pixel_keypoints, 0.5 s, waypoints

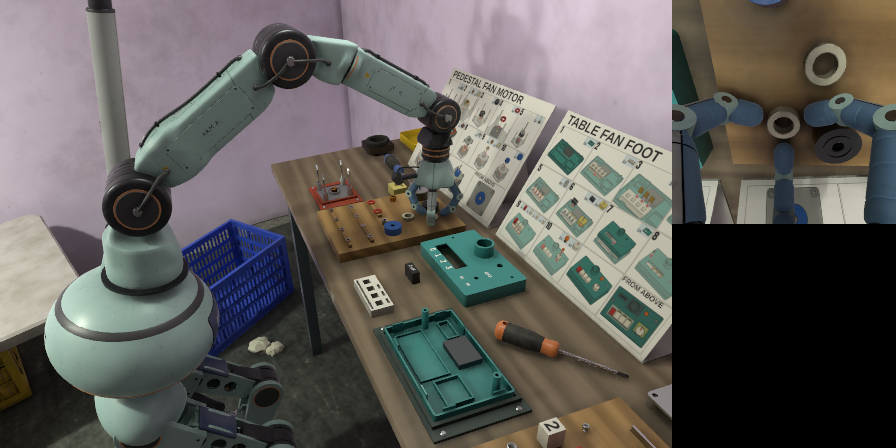R 225 -15 1190, 5 87 49, 23 -49 84, 38, tips 0 -27 133, 23 13 133, -24 14 133. Base. Camera 633, -9 -86 -50

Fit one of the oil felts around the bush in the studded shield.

R597418500594496504595482495t500507500i495497500m505497500 B500500500
